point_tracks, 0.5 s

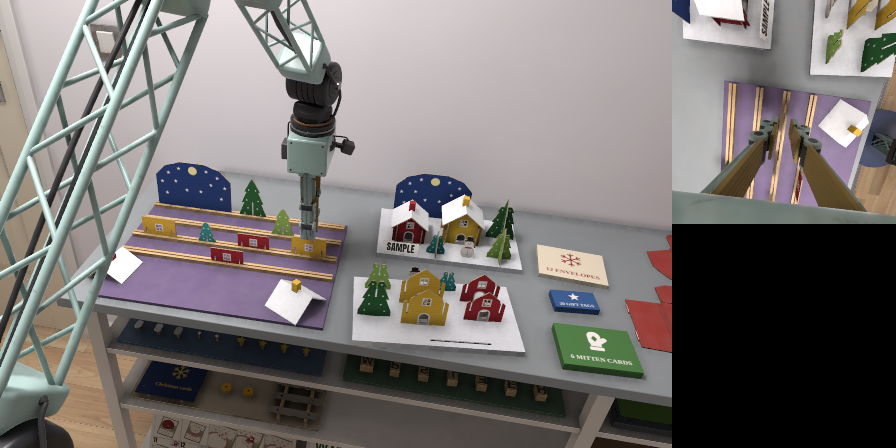R -59 5 1311, -5 82 57, -15 56 -82, 22. Camera 857, 5 -82 -57
0: (310.0, 178.7, 1.243)
1: (310.2, 220.0, 1.328)
2: (306.7, 230.6, 1.294)

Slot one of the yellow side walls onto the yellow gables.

0: (309.3, 191.6, 1.261)
1: (309.5, 231.4, 1.347)
2: (306.0, 242.1, 1.313)
